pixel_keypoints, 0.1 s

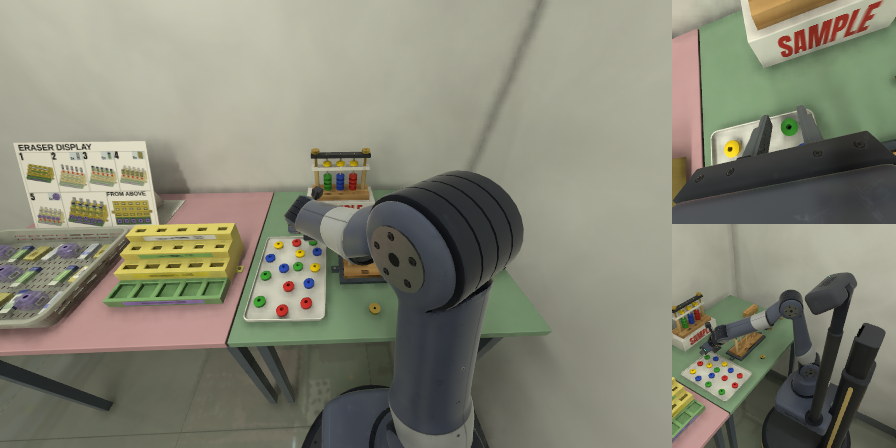R -75 18 712, -3 17 99, 100 -2 3, 38. Base. Camera 539, 0 -76 -65

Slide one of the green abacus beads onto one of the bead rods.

R472500505 B500500500
